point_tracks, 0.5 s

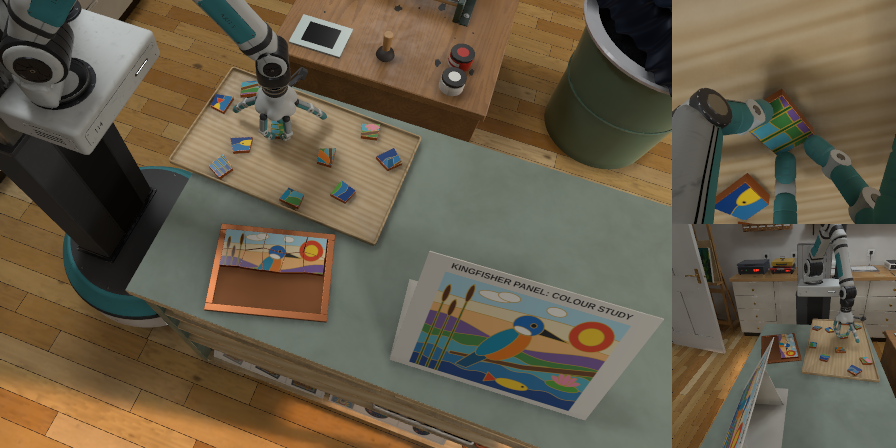R -148 -249 1314, -5 43 90, -6 90 -43, 36, tips 0 -27 147, 112 -36 129, 14 21 149, -14 22 149, -112 -36 129. Base. Camera 1113, 4 -43 -90
0: (274.8, 95.7, 1.206)
1: (278.8, 117.4, 1.326)
2: (276.4, 135.3, 1.302)
3: (0.000, -0.027, 0.147)
4: (0.112, -0.036, 0.129)
5: (0.014, 0.021, 0.149)
6: (-0.014, 0.022, 0.149)
7: (-0.112, -0.036, 0.129)
base: (0.000, 0.000, 0.000)

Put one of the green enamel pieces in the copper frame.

0: (269.1, 102.0, 1.164)
1: (272.3, 126.2, 1.281)
2: (273.1, 139.9, 1.263)
3: (0.000, -0.012, 0.139)
4: (0.112, -0.036, 0.130)
5: (0.010, 0.013, 0.146)
6: (-0.010, 0.009, 0.144)
